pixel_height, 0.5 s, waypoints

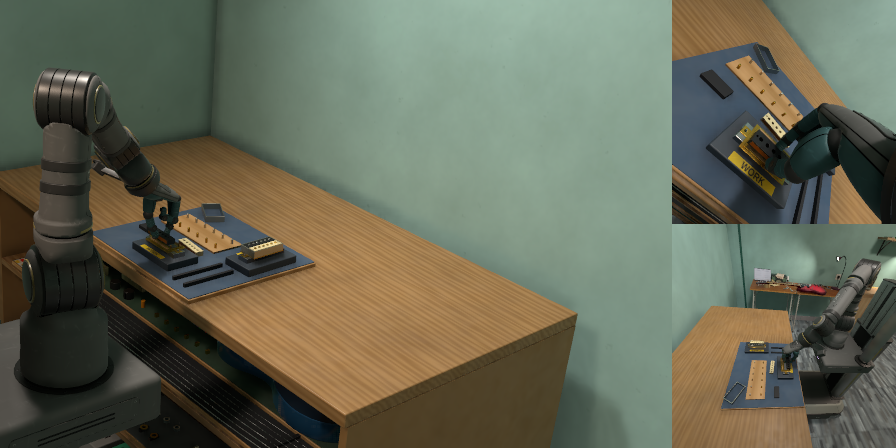R -253 780 1761, 0 100 0, 73 0 68, 5, tips 13 26 104, 13 51 105, 5 37 53. Base. Camera 843, 4 38 92, 100 -10 0

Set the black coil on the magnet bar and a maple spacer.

R161233059501499499495t501511497i502489496m500500500 B500500500
